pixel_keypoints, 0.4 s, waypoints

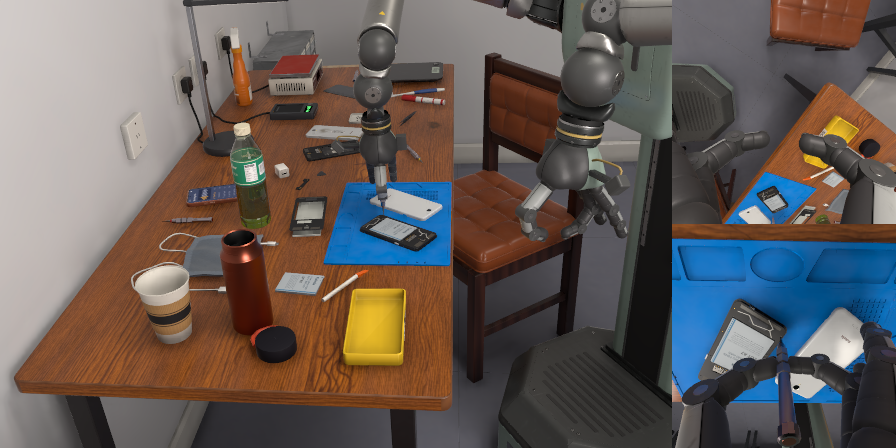R 100 -63 1528, 12 86 49, 5 -50 86, 5, tips 0 -13 129, 23 81 144, 0 10 130, -23 81 144. L 310 21 1031, -9 90 42, -92 9 -37, 26, tips 0 23 129, 23 -102 129, 0 -21 131, -23 -102 129. Base. Camera 770, -8 -87 -49

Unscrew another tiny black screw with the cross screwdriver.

R540380498548458504541454497t500521484i500501500m500467466r500501500 L733403498701523499729518501t500501500i500500500m500500500r500500500 B500500500
